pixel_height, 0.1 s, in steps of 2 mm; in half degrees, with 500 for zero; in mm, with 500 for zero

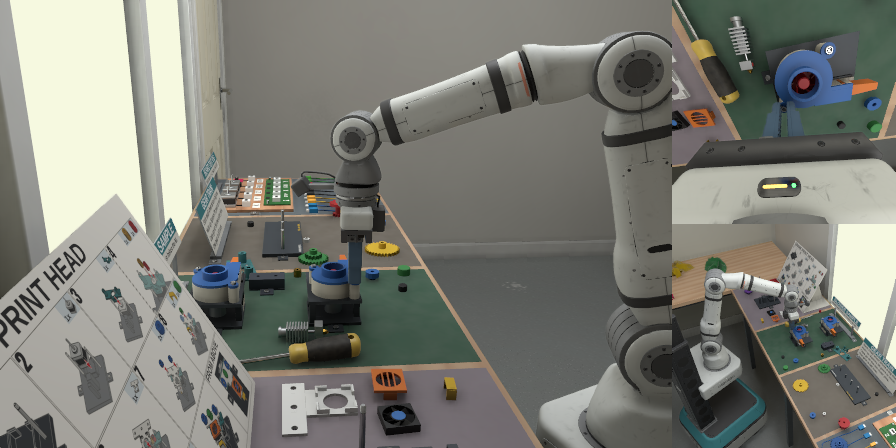R 34 357 839, 0 100 0, 1 0 100, 8. Camera 1244, 0 31 95, 100 -1 0

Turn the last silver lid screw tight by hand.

R354273444501458500515
